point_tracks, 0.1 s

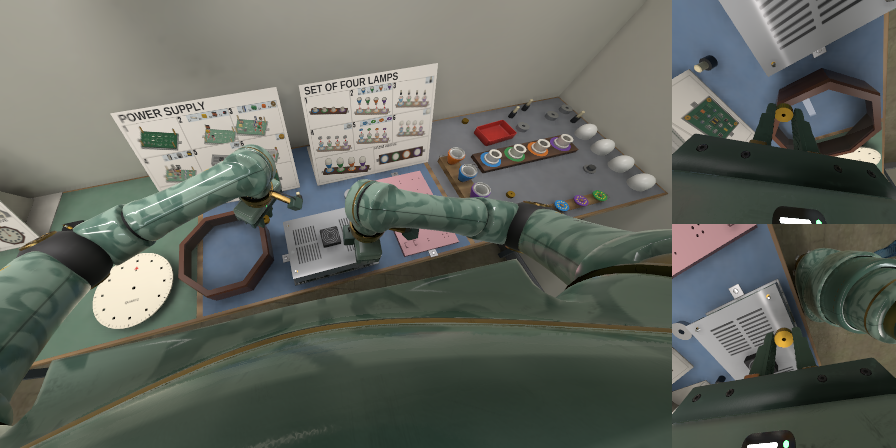R 60 64 550, 0 45 89, 9 89 -45, 24. L -188 -15 588, -17 39 91, -44 79 -42, 24. Base. Camera 629, 0 -45 -89
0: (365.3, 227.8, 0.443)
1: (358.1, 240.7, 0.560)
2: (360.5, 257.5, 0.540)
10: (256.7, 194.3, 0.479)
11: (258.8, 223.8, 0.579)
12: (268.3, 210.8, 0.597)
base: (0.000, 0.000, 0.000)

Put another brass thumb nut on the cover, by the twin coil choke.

0: (364.7, 227.9, 0.443)
1: (358.0, 242.8, 0.557)
2: (359.8, 255.5, 0.543)
10: (256.2, 194.3, 0.479)
11: (259.6, 222.2, 0.582)
12: (266.8, 212.5, 0.595)
base: (-0.001, -0.031, 0.026)
